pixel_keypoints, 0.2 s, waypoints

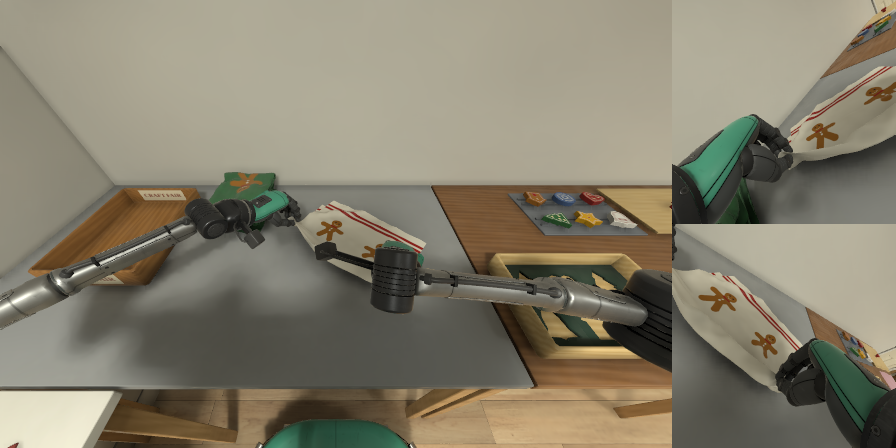R 105 113 478, 4 65 76, 41 -70 58, 0, tips 16 47 121, 20 54 125, 4 55 124, -13 51 122, -28 52 109. L -116 -9 601, 29 41 87, -55 81 -20, 0, tips 17 -44 122, 22 -58 126, 4 -55 124, -13 -51 122, -28 -54 110. Base. Head 0 36. Camera 482, 0 -72 -70

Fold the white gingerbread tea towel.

R548553486541598498544587496t502513494i500490496m500496499r500501500l500501500 L427474498449512497454499501t501484493i498512495m500503499r500499500l500499500 B501500500
